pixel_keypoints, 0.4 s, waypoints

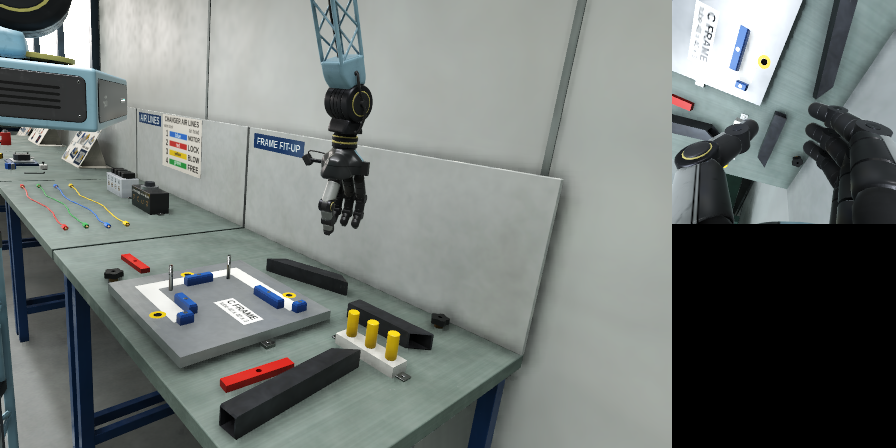R 4 -8 1063, -9 95 29, 42 -23 88, 64, tips 0 -47 176, 30 40 178, 0 40 178, -30 40 178. Camera 481, 10 -97 -24

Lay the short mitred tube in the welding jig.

R534479472520559479538546467t500507500i500497500m500497500r500496500
